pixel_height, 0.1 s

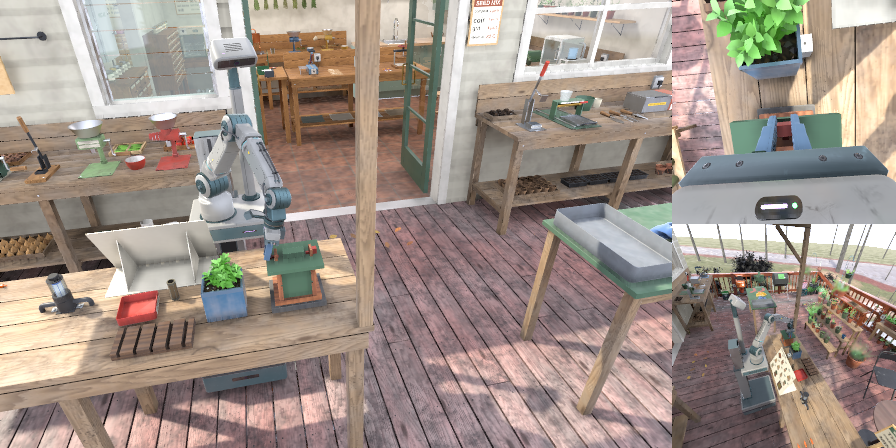R -266 834 1208, -27 96 -6, -19 0 98, 19. Base. Camera 1034, -1 51 86, 100 3 0

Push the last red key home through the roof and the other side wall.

R268254200500500500481 B500500500
